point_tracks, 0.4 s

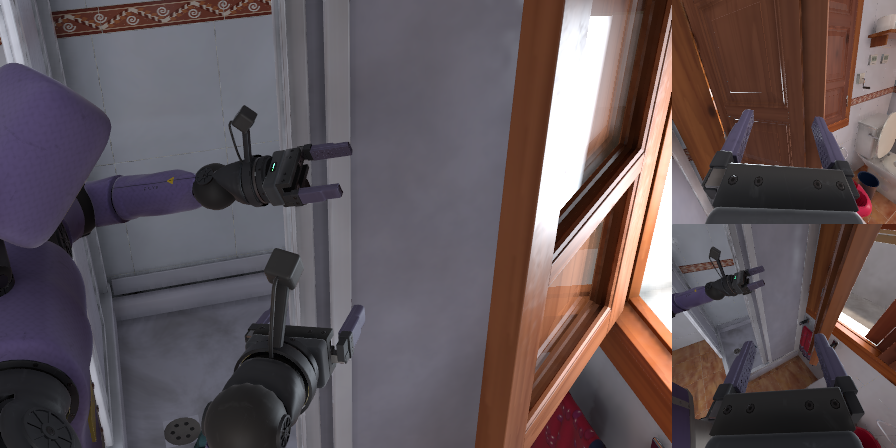R -19 87 840, 28 -38 88, 96 3 -29, 68. L 2 -70 1148, 93 -11 -36, -17 73 -66, 68. Camera 1932, -1 -82 -57
0: (271.5, 383.5, 0.735)
1: (271.9, 312.1, 0.853)
2: (360.2, 317.8, 0.827)
10: (253.0, 180.4, 1.191)
11: (330.2, 193.0, 1.119)
12: (341.8, 146.2, 1.178)

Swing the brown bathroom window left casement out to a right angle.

0: (271.8, 384.3, 0.734)
1: (272.0, 312.5, 0.853)
2: (360.4, 318.2, 0.827)
10: (289.2, 253.8, 1.151)
11: (380.6, 250.6, 1.098)
12: (374.4, 206.5, 1.165)
